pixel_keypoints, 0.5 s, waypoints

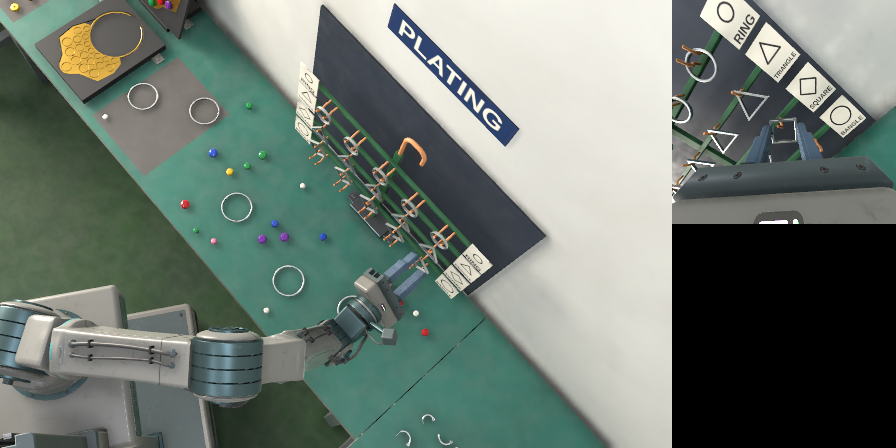R 155 83 1372, 74 -62 26, 41 72 56, 36. Base. Camera 1485, 9 -30 -95

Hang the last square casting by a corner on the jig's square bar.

R536618513577547515585571510 B500500500
